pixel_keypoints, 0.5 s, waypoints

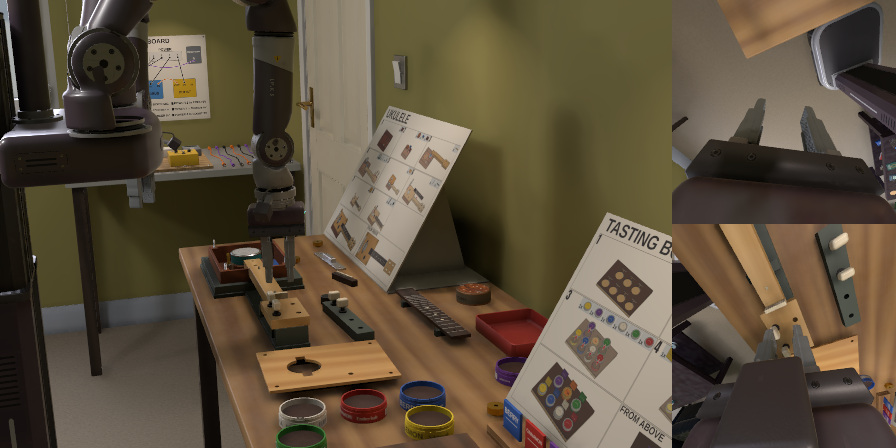R -97 86 1485, 4 97 24, 100 -4 1, 26. L -450 -55 1989, 3 97 24, -28 24 -93, 50. Base. Camera 549, -3 -97 -24

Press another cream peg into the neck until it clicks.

R492464529485559540501566516 L304387500300468500315458500 B500500500
